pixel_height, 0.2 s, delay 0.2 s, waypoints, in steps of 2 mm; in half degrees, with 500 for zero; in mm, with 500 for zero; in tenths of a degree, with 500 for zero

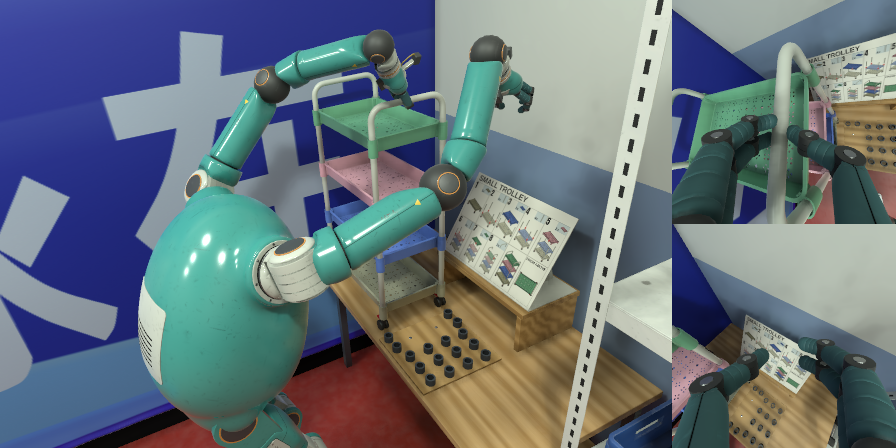R 400 346 1172, 44 66 61, 85 -8 -52, 32, tips 0 -25 145, 12 24 146, -12 24 147. L 152 341 1290, 31 72 63, 37 51 -77, 9, tips 0 10 142, 12 -15 145, -12 -16 146. Base. Camera 1660, -5 48 88, 99 10 0

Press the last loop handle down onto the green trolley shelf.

R511103657500500501501t500500500i500499500m500500500 L403100659498501500501t500502500i500499500m500498500 B500500500
